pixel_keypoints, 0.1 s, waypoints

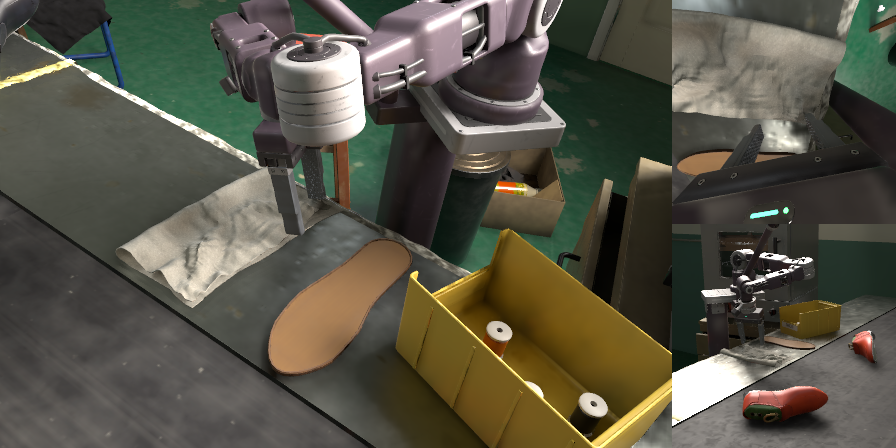R -41 -23 904, 13 81 58, 32 -59 74, 73. Camera 1380, 11 -76 -64

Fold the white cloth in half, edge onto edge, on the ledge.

R458350516479481533481437512
